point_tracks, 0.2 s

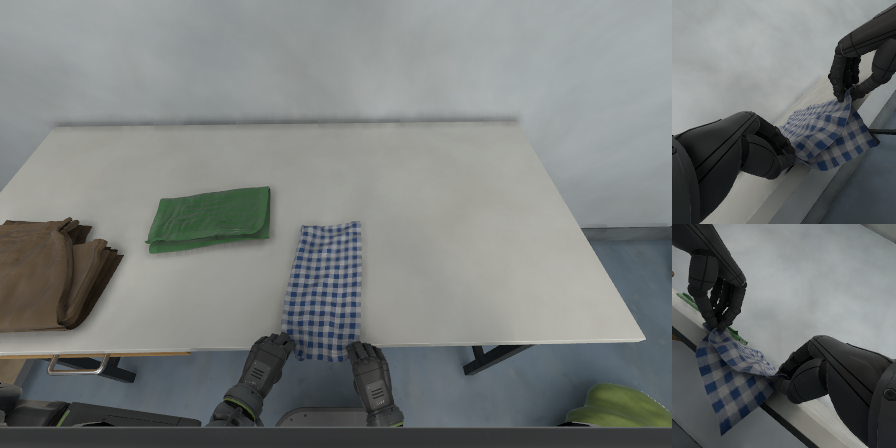R 31 256 607, -26 -24 93, -15 -95 -29, 0, tips 13 38 102, 16 46 105, 4 45 104, -11 41 102, -23 42 92. L -95 250 604, 22 6 97, -32 95 1, 0, tips 13 -38 102, 19 -47 105, 3 -47 105, -11 -42 102, -24 -44 92. Base. Head 0 54. Camera 1454, 0 -58 -81
0: (373.8, 398.2, 0.495)
1: (351.4, 355.5, 0.610)
2: (350.1, 347.2, 0.604)
3: (0.013, 0.038, 0.102)
4: (0.016, 0.046, 0.105)
5: (0.004, 0.045, 0.104)
6: (-0.011, 0.041, 0.102)
7: (-0.023, 0.042, 0.092)
10: (259.3, 374.5, 0.487)
11: (285.4, 353.7, 0.604)
12: (288.6, 344.2, 0.604)
13: (0.013, -0.038, 0.102)
14: (0.019, -0.047, 0.105)
15: (0.003, -0.047, 0.105)
16: (-0.011, -0.042, 0.102)
17: (-0.024, -0.044, 0.092)
base: (0.000, 0.000, 0.000)
head: (0.000, 0.948)

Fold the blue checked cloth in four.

0: (373.8, 399.0, 0.481)
1: (351.2, 355.9, 0.596)
2: (349.8, 347.3, 0.591)
3: (0.015, 0.051, 0.096)
4: (0.017, 0.036, 0.101)
5: (0.004, 0.041, 0.102)
13: (0.015, -0.051, 0.096)
14: (0.017, -0.037, 0.101)
15: (0.004, -0.042, 0.103)
16: (-0.011, -0.043, 0.102)
